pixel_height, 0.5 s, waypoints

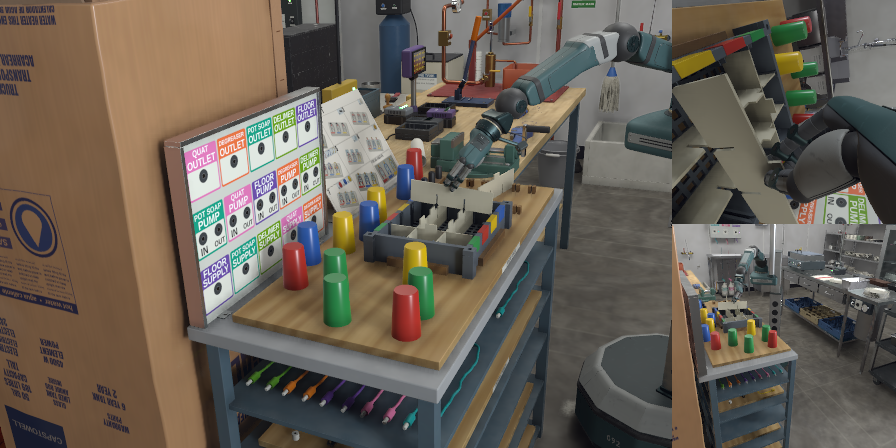R 253 541 1583, -52 82 23, -46 -4 -89, 0, tips 15 40 124, 24 52 125, 5 53 125. Base. Camera 689, -2 37 93, 100 5 0

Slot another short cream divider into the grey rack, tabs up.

R452188136500500500500t501511496i499494497m500494497 B500500500
